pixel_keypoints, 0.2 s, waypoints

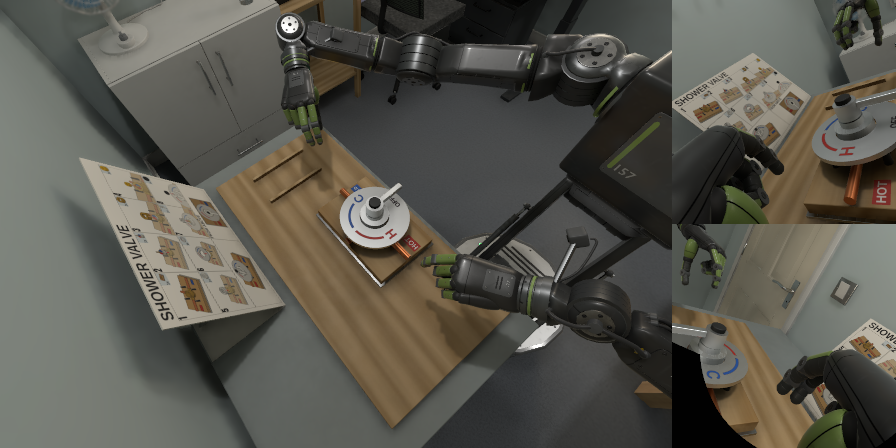R -44 -217 739, 25 77 59, -6 62 -78, 69, tips 15 4 124, 24 89 125, 6 89 125, -10 40 66, -22 39 59. L 204 89 583, -26 15 95, 90 39 19, 47, tips 15 -4 123, 15 -89 124, 6 -43 74, -10 -40 66, -22 -39 59. Camera 720, -7 -46 -88

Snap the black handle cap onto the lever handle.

done
